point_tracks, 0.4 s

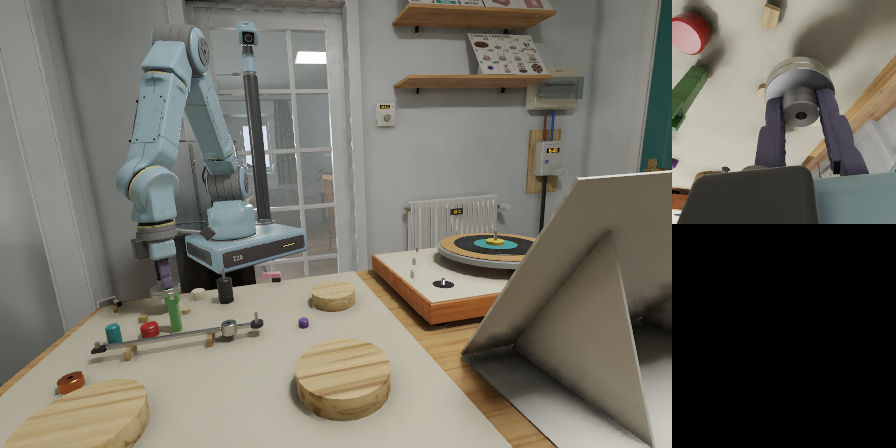R -341 115 617, 6 98 19, -69 -10 72, 24. Base. Camera 287, -5 -98 -19
0: (154.5, 221.8, 0.594)
1: (168.1, 283.2, 0.601)
2: (161.5, 278.0, 0.633)
base: (0.000, 0.000, 0.000)

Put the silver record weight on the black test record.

0: (196.9, 193.8, 0.592)
1: (207.4, 254.7, 0.608)
2: (203.5, 252.9, 0.622)
